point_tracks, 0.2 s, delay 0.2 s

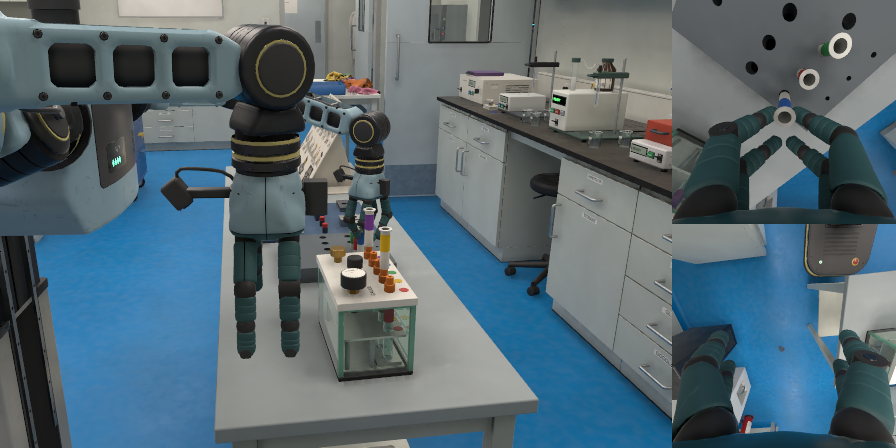R -61 78 588, -1 95 32, -6 -32 95, 112, tips 19 -66 131, 19 66 131, -19 66 131, -19 -66 131. L 68 19 1318, 0 95 32, 66 -24 72, 11, tips 19 14 131, 19 -13 131, -19 -10 130, -19 10 130. Base. Camera 540, 0 -95 -32
0: (266.1, 182.3, 0.550)
1: (267.3, 340.5, 0.526)
2: (272.1, 277.6, 0.650)
3: (0.019, -0.066, 0.131)
4: (0.019, 0.066, 0.131)
5: (-0.019, 0.066, 0.131)
6: (-0.019, -0.066, 0.131)
10: (368.1, 176.7, 1.280)
11: (371.6, 230.1, 1.329)
12: (362.6, 233.7, 1.307)
13: (0.019, 0.014, 0.131)
14: (0.019, -0.013, 0.131)
15: (-0.019, -0.010, 0.130)
16: (-0.019, 0.010, 0.130)
base: (0.000, 0.000, 0.000)

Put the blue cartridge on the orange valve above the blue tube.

0: (265.7, 182.1, 0.550)
1: (267.1, 340.2, 0.526)
2: (271.9, 277.5, 0.651)
10: (369.8, 136.4, 1.203)
11: (372.5, 195.5, 1.247)
12: (365.2, 197.3, 1.235)
13: (0.019, 0.009, 0.129)
14: (0.019, -0.005, 0.128)
15: (-0.019, -0.006, 0.128)
16: (-0.019, 0.007, 0.129)
